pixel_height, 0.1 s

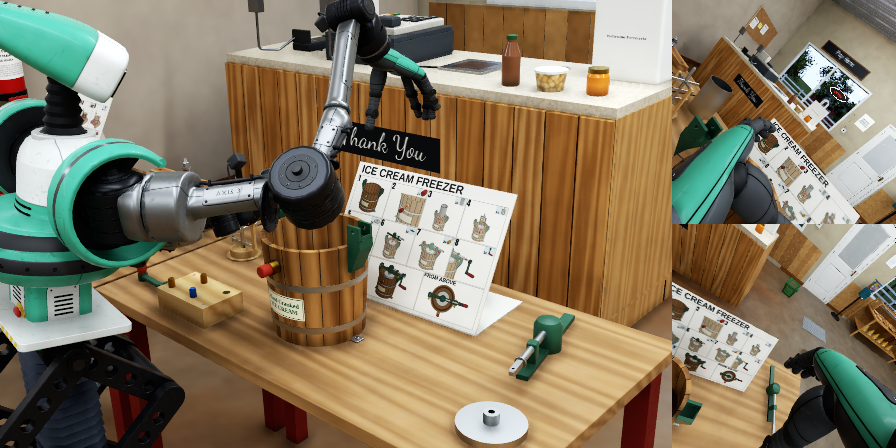R 90 364 1445, 0 100 0, 81 0 59, 96, tips 15 -12 123, 21 106 124, 4 106 125, -13 107 122, -28 104 102. L -61 529 1573, 97 10 20, 20 7 -98, 96, tips 15 33 110, 21 -125 111, 4 -126 112, -13 -127 108, -29 -121 89. Base. Camera 846, -2 36 93, 100 4 0

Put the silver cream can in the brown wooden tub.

R395117482500500500500 L314178316498509519500t500495503i500502501m500502500r500502501l500500500 B500500500
